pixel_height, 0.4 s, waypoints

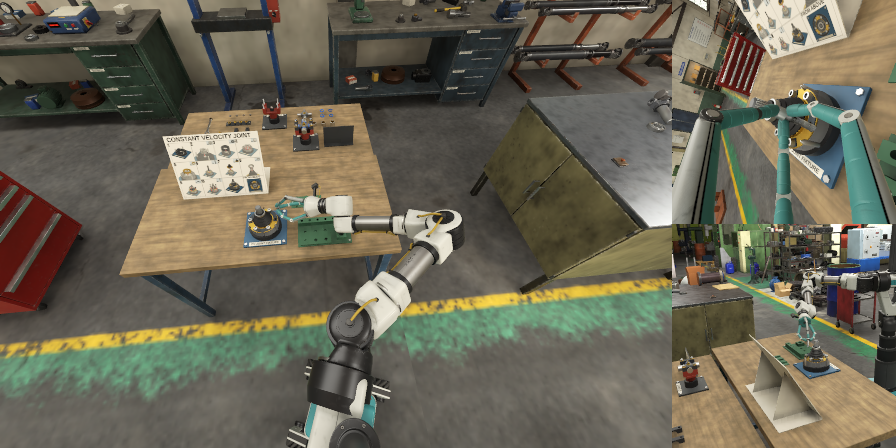R -239 845 645, -90 37 24, 36 93 -11, 9, tips 0 -13 199, 9 4 198, -9 5 199. Base. Head -76 56. Camera 990, 0 83 55, 100 0 0

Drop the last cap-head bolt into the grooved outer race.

R274209138505467520491t500515495i490489495m510489495 B500500500
